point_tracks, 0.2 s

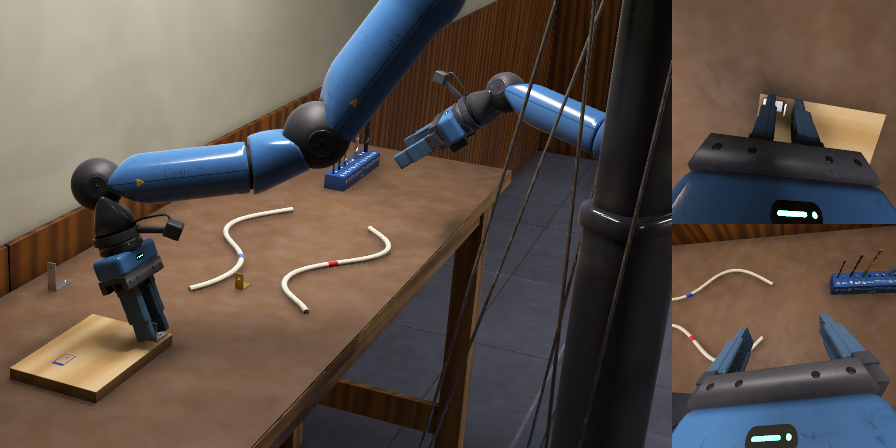R 139 -141 2167, -79 46 40, 24 -37 90, 94. L -269 151 1631, 31 93 19, -38 30 -87, 24. Base. Camera 768, 6 -93 -35
0: (458.6, 119.3, 2.119)
1: (401.3, 159.5, 2.116)
2: (412.2, 141.2, 2.219)
10: (122.0, 250.5, 1.608)
11: (142.3, 332.9, 1.612)
12: (158.4, 321.2, 1.650)
base: (0.000, 0.000, 0.000)

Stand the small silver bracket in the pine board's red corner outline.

0: (458.6, 119.2, 2.119)
1: (401.3, 159.4, 2.116)
2: (412.2, 141.1, 2.219)
10: (122.0, 250.2, 1.608)
11: (140.0, 334.2, 1.607)
12: (160.2, 319.5, 1.655)
